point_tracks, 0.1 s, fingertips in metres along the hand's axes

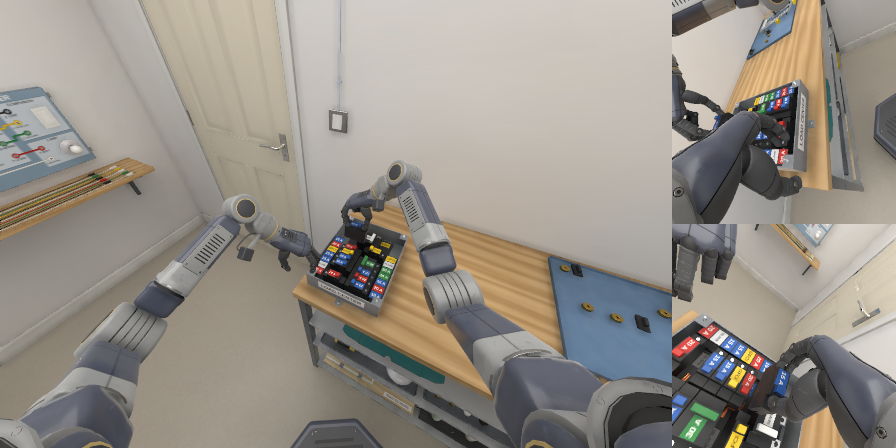R 66 0 742, 0 73 68, -88 -32 34, 38, tips 15 18 124, 24 72 126, 7 72 125, -10 43 56, -22 42 51. L -104 125 647, 1 73 69, -100 2 -1, 53, tips 15 -13 125, 24 -81 126, 6 -81 126, -10 -40 66, -21 -39 60. Base. Head -3 43. Camera 672, 0 -73 -68
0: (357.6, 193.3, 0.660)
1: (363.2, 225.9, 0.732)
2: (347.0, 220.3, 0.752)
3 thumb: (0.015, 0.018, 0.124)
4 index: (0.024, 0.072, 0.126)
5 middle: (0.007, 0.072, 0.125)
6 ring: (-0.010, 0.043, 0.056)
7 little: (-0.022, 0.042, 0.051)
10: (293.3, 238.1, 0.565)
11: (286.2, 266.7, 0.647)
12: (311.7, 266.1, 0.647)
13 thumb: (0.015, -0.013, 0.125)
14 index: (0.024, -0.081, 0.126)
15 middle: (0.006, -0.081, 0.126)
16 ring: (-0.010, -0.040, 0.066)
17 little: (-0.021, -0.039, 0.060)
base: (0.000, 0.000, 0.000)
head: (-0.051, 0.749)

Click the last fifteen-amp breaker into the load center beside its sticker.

0: (357.1, 197.3, 0.672)
1: (360.5, 228.3, 0.746)
2: (348.7, 224.1, 0.761)
3 thumb: (0.017, 0.041, 0.119)
4 index: (0.022, 0.061, 0.124)
5 middle: (0.006, 0.062, 0.122)
6 ring: (-0.010, 0.044, 0.056)
7 little: (-0.021, 0.041, 0.051)
10: (293.3, 238.1, 0.565)
11: (286.3, 266.7, 0.647)
12: (311.6, 266.1, 0.647)
13 thumb: (0.015, -0.012, 0.125)
16 ring: (-0.010, -0.041, 0.065)
